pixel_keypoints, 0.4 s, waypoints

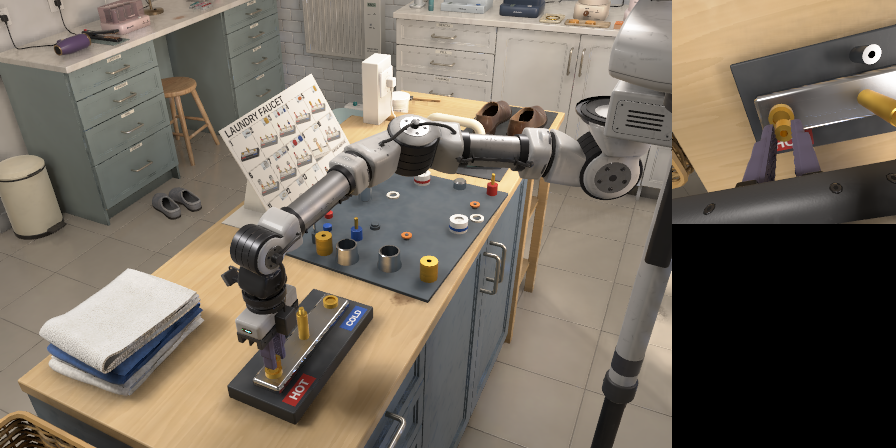R -104 225 1049, 6 83 55, 47 -51 72, 17. Base. Camera 838, -5 -84 -54

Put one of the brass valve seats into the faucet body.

R428615502433701508440690496 B500500500
